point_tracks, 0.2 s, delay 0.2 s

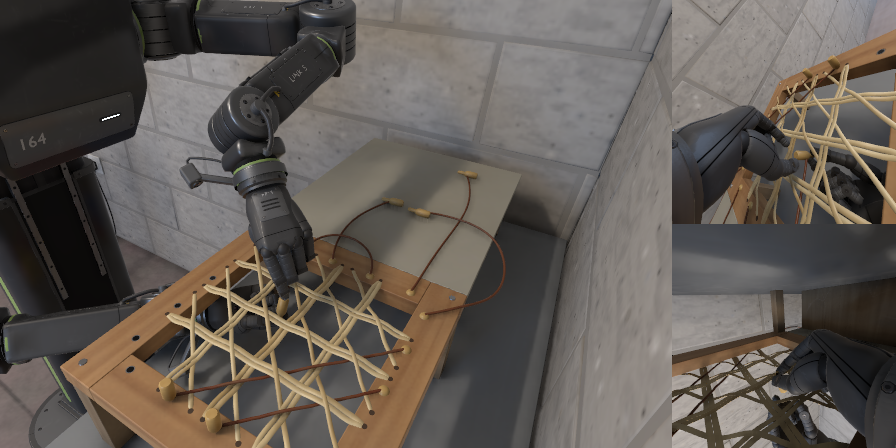R -76 122 523, 56 -17 -81, 82 2 57, 0, tips 13 33 105, 13 48 106, 5 38 53, -8 36 47, -18 35 43. L -68 74 497, 12 86 49, -37 -42 83, 10, tips 12 -23 104, 13 -55 106, 6 -36 63, -9 -34 55, -18 -33 49. Base. Camera 1261, 3 -83 -56
0: (241.1, 316.2, 0.620)
1: (268.7, 318.7, 0.518)
2: (282.7, 316.9, 0.529)
3: (0.013, 0.033, 0.105)
4: (0.013, 0.048, 0.106)
5: (0.005, 0.038, 0.053)
6: (-0.008, 0.036, 0.047)
7: (-0.018, 0.035, 0.043)
10: (258.8, 195.3, 0.438)
11: (276.2, 276.5, 0.509)
12: (282.5, 289.9, 0.484)
13: (0.012, -0.023, 0.104)
14: (0.013, -0.055, 0.106)
15: (0.006, -0.036, 0.063)
16: (-0.009, -0.034, 0.055)
17: (-0.018, -0.033, 0.049)
base: (0.000, 0.000, 0.000)

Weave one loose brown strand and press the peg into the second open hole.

0: (242.3, 315.0, 0.619)
1: (268.1, 316.0, 0.515)
2: (282.4, 314.1, 0.527)
3: (0.014, 0.043, 0.101)
4: (0.015, 0.038, 0.102)
6: (-0.009, 0.035, 0.048)
10: (258.9, 195.3, 0.438)
11: (276.3, 276.5, 0.510)
12: (282.6, 289.8, 0.485)
13: (0.013, -0.022, 0.104)
14: (0.012, -0.056, 0.105)
17: (-0.017, -0.033, 0.050)
